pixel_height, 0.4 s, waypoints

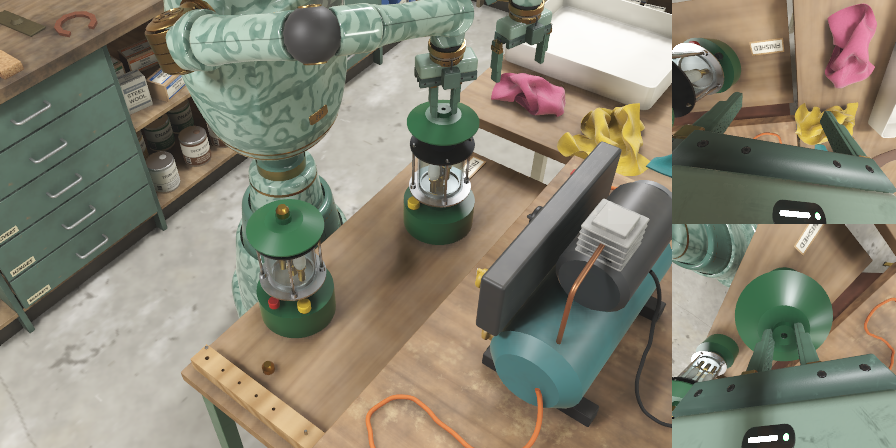R 158 885 1162, 0 100 1, 99 0 17, 29. L 333 901 1316, 0 100 0, 86 0 51, 110. Base. Camera 1209, -5 72 69, 100 6 0

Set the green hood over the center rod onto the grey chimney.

R443112313500500500471 L517065308 B500500500
